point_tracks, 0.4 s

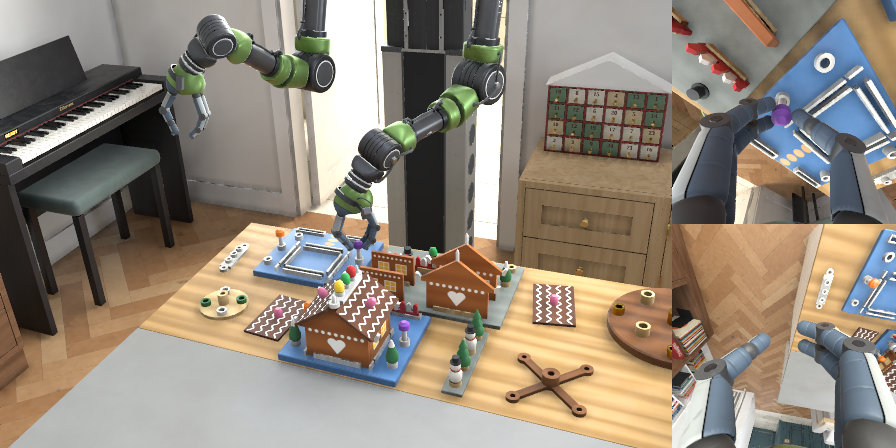R -357 -222 1778, -9 93 35, 98 14 -13, 29, tips 0 -24 145, 12 23 146, -12 23 146. L 49 44 1759, 9 87 49, -96 21 -20, 17, tips 0 17 145, 12 -17 147, -12 -17 146. Base. Camera 951, -7 -88 -48
0: (184.7, 78.0, 1.737)
1: (173.7, 127.6, 1.782)
2: (193.7, 130.2, 1.775)
3: (0.000, -0.024, 0.145)
4: (0.012, 0.023, 0.146)
5: (-0.012, 0.023, 0.146)
10: (352.0, 196.6, 1.700)
11: (348.3, 243.8, 1.755)
12: (363.5, 240.3, 1.762)
13: (0.000, 0.017, 0.145)
14: (0.012, -0.017, 0.147)
15: (-0.012, -0.017, 0.146)
base: (0.000, 0.000, 0.000)

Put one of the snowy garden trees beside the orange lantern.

0: (184.7, 78.0, 1.737)
1: (173.6, 127.5, 1.782)
2: (193.8, 130.2, 1.775)
10: (373.3, 181.2, 1.661)
11: (366.1, 230.5, 1.715)
12: (387.0, 225.8, 1.725)
13: (0.000, 0.024, 0.145)
14: (0.012, -0.024, 0.147)
15: (-0.012, -0.024, 0.146)
